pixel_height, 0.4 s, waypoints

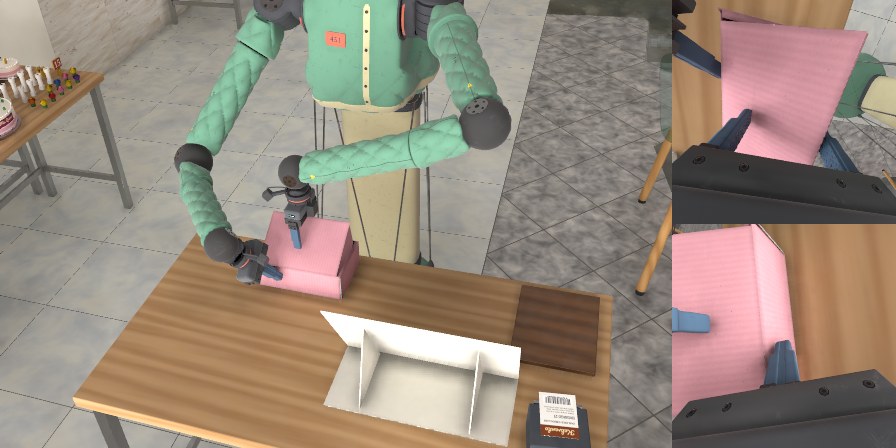R -241 1286 1469, 58 77 27, -20 45 -87, 0. L -164 1215 1560, 2 100 5, 35 -6 94, 87. Base. Camera 1346, -4 61 79, 100 6 0

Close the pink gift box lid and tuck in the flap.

R277275059500500499500 L305236111478500508499 B500500500
